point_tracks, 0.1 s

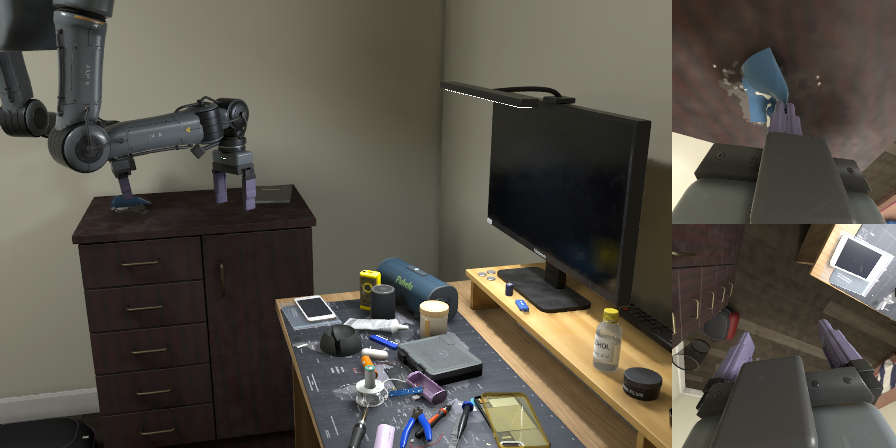R -242 -55 1614, 2 96 28, 73 18 -66, 94. L -663 -90 2144, 14 93 33, 40 25 -88, 2. Base. Camera 550, -2 -96 -28
0: (231.1, 150.4, 1.580)
1: (219.3, 196.3, 1.651)
2: (249.6, 203.9, 1.577)
10: (117.2, 158.5, 2.104)
11: (127.1, 195.6, 2.135)
12: (126.2, 194.1, 2.154)
base: (0.000, 0.000, 0.000)

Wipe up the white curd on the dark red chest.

0: (231.1, 150.4, 1.580)
1: (219.3, 196.3, 1.651)
2: (249.5, 203.9, 1.576)
10: (116.1, 156.6, 2.092)
11: (126.1, 193.9, 2.123)
12: (125.3, 192.5, 2.140)
